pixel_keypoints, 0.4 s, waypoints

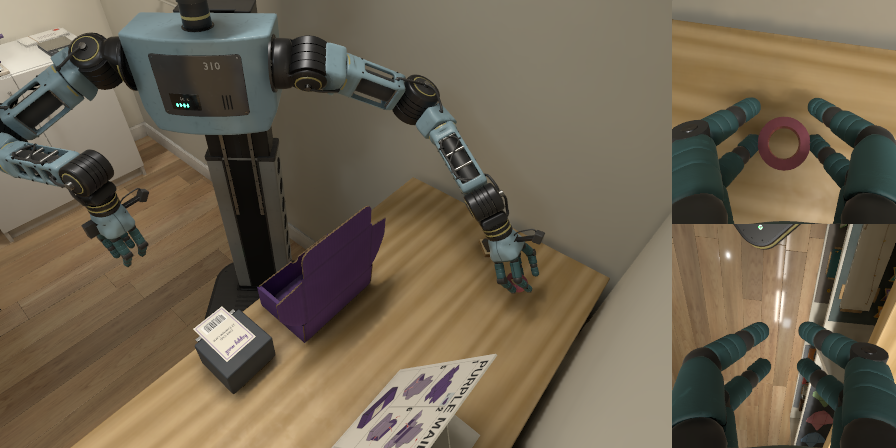R -460 62 938, 0 71 71, 81 42 -42, 23, tips 18 -20 131, 19 20 131, -19 20 131, -19 -20 131. L 439 130 993, 52 80 29, -57 58 -59, 38, tips 19 27 131, 19 -27 131, -19 -28 131, -19 29 132. Base. Camera 865, 0 -71 -70

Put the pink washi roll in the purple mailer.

R273482500t500500500i500500500m500500500r500500500 L664520500682591502689570498t500500500i500500499m500517496r500482496 B515489500
